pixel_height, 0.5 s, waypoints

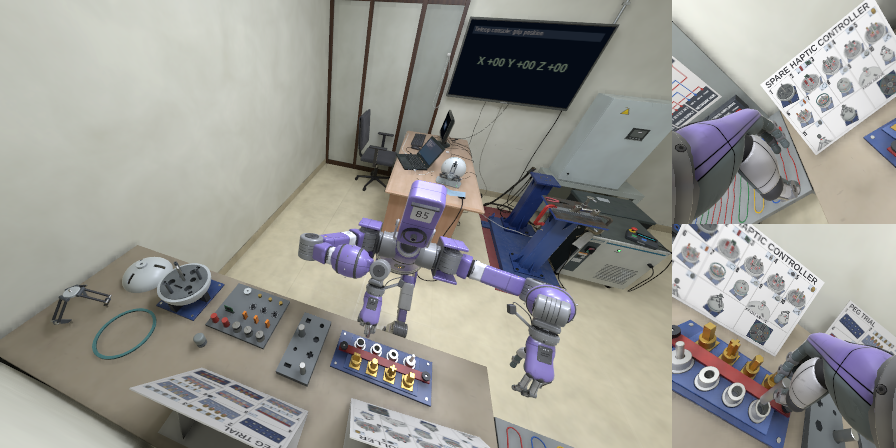R 170 837 444, 0 100 -2, -32 -2 -95, 7, tips 16 36 124, 24 58 125, 6 58 125, -10 43 56. L 568 757 266, 0 100 0, 31 0 95, 50, tips 15 -14 124, 24 -80 125, 6 -79 125, -10 -40 66. Base. Camera 1000, 3 63 78, 100 -6 0

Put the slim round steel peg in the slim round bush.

R397340146498500501493t500518493i498489496m500490495r500500500 L515375243500500500501t500500500m500499500r500500500 B500500500
